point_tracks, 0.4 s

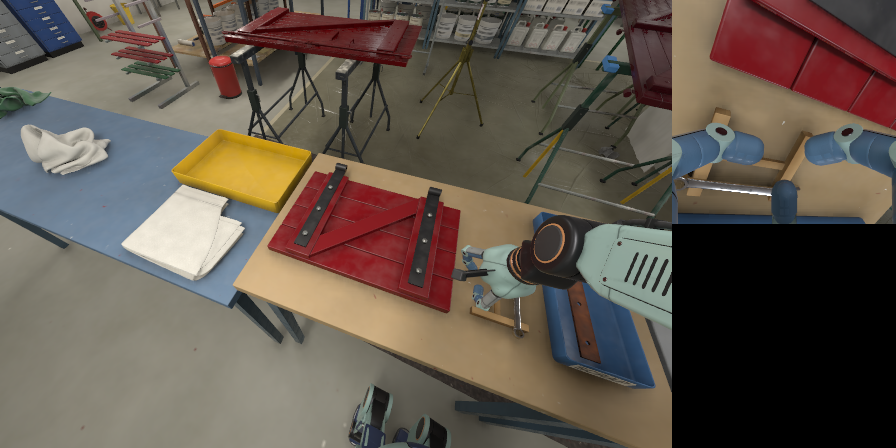R 310 117 517, 8 34 94, 42 -86 28, 31, tips 0 -24 133, 21 12 132, -20 12 133. Base. Camera 582, 0 -58 -81
0: (513.1, 268.2, 0.404)
1: (475.8, 288.6, 0.510)
2: (481.8, 266.6, 0.524)
3: (0.000, -0.024, 0.133)
4: (0.021, 0.012, 0.132)
5: (-0.020, 0.012, 0.133)
base: (0.000, 0.000, 0.000)

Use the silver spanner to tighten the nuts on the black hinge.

0: (543.4, 271.1, 0.408)
1: (511.7, 298.3, 0.503)
2: (495.6, 276.0, 0.526)
3: (0.000, -0.023, 0.132)
4: (0.020, 0.012, 0.133)
